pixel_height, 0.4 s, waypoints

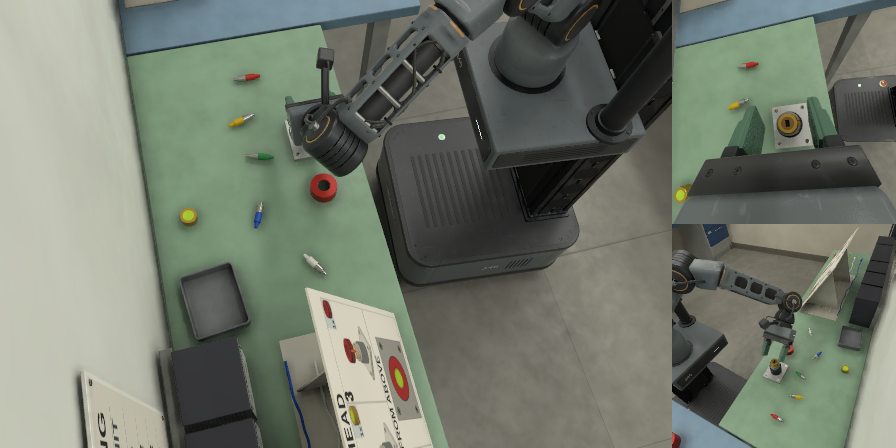R 5 897 590, -19 63 75, 97 0 25, 54. Camera 1009, 5 92 39, 100 -5 0

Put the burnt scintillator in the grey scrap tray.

R309104109503501502500
